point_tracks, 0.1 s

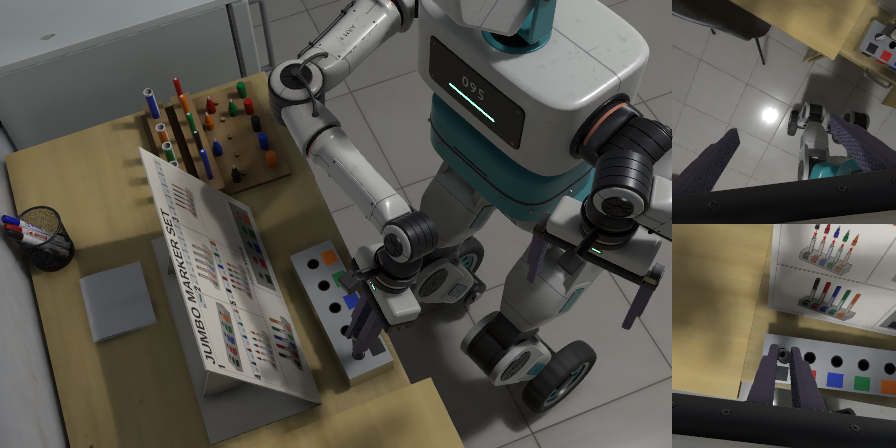R 35 183 1433, -26 64 72, -40 -76 52, 17. L 334 96 1219, 5 54 84, -84 -43 33, 128. Base. Camera 1398, -6 -54 -84
0: (379.5, 294.1, 1.346)
1: (361.8, 347.1, 1.424)
2: (352.3, 328.2, 1.443)
10: (597.2, 247.5, 1.118)
11: (530.7, 269.3, 1.243)
12: (632.2, 318.8, 1.194)
base: (0.000, 0.000, 0.000)

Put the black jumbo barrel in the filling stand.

0: (378.8, 299.2, 1.361)
1: (359.4, 347.1, 1.442)
2: (354.3, 336.8, 1.453)
10: (596.9, 248.1, 1.118)
11: (530.5, 269.8, 1.243)
12: (631.9, 319.3, 1.194)
